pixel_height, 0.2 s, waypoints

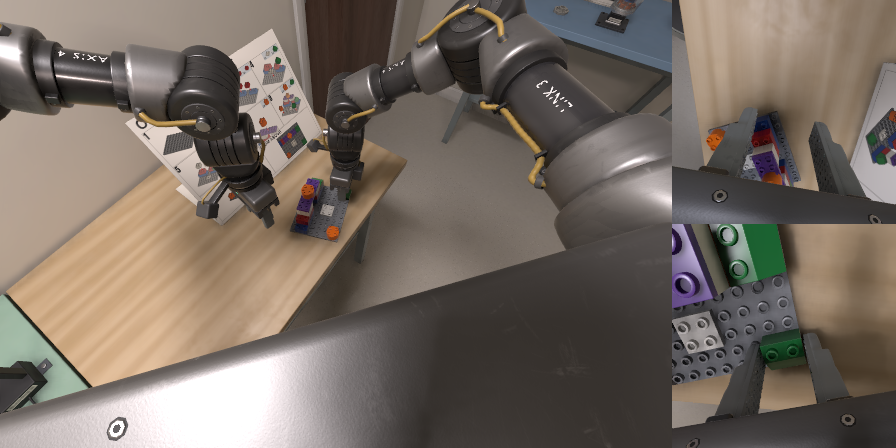R 22 657 456, 0 100 0, 25 0 97, 35. L -157 522 305, -1 100 0, -71 0 70, 46. Camera 682, 0 88 47, 100 0 0

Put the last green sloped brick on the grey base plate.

R343189026500500500512 L259212160
